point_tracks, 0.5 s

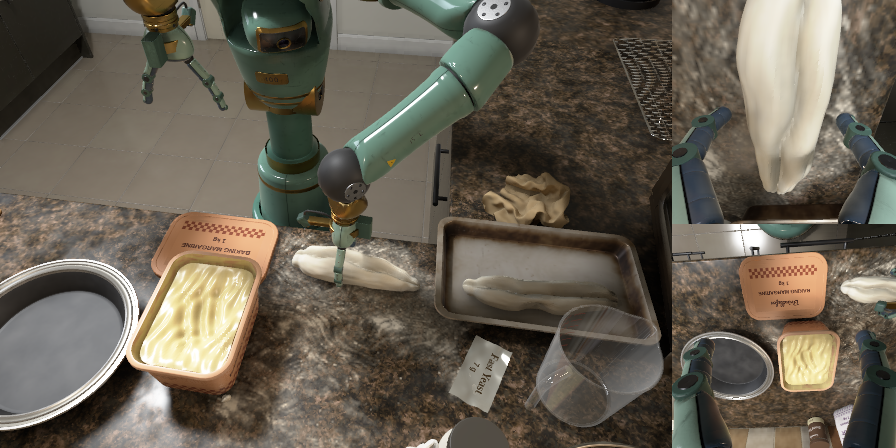R -189 -154 613, 2 67 74, 98 12 -13, 83, tips 0 -50 96, 0 49 97. L 15 56 732, 2 67 74, 27 -72 64, 65, tips 0 38 97, 0 -37 97. Camera 612, -2 -67 -74
0: (155.7, 3.4, 0.523)
1: (145.0, 96.0, 0.619)
2: (223.0, 102.9, 0.606)
3: (0.000, -0.050, 0.096)
4: (0.000, 0.049, 0.097)
10: (344.1, 204.2, 0.643)
11: (351.8, 239.2, 0.759)
12: (337.4, 283.0, 0.705)
13: (0.000, 0.038, 0.097)
14: (0.000, -0.037, 0.097)

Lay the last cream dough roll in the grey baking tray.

0: (155.7, 3.2, 0.523)
1: (145.1, 95.9, 0.619)
2: (223.1, 102.8, 0.606)
10: (344.2, 213.5, 0.657)
11: (349.8, 252.5, 0.765)
12: (339.7, 283.2, 0.727)
13: (0.000, 0.026, 0.097)
14: (0.000, -0.024, 0.097)
